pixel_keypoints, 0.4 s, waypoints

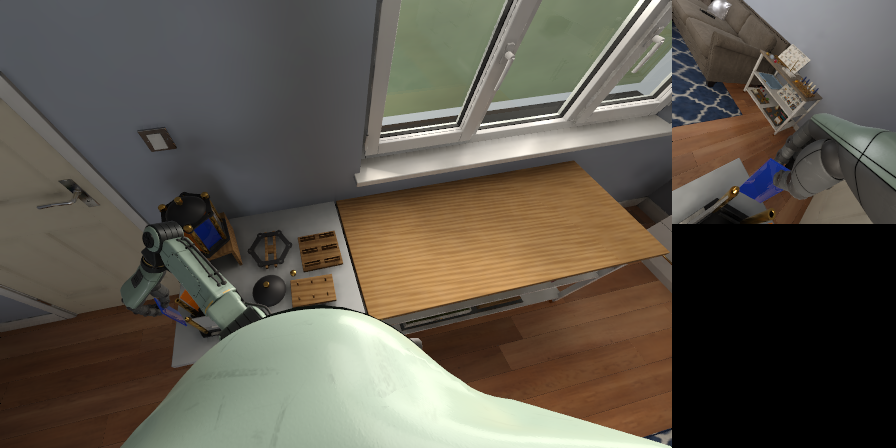R -516 242 802, -3 60 80, -77 49 -40, 0, tips 19 47 149, 31 64 150, 8 66 149, -14 51 68. Base. Camera 1787, 0 -57 -82

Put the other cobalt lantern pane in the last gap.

R314607561339625556329633552t502513496i498492497m500495497r500500500 B500500500
